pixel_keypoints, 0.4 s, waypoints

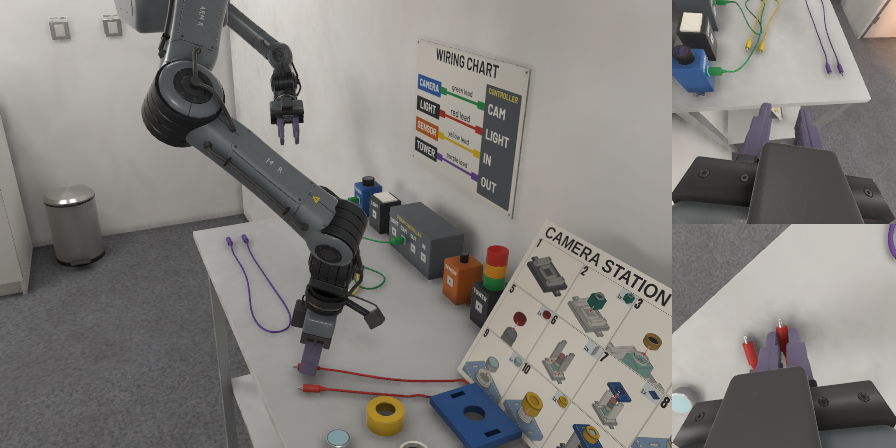R -46 241 1056, -21 88 43, 9 -42 90, 12. L -131 -240 1716, 12 86 -50, -99 7 -12, 30. Base. Camera 685, -1 -91 -42

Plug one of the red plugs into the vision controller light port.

R484620501469711505471700496 L450323500
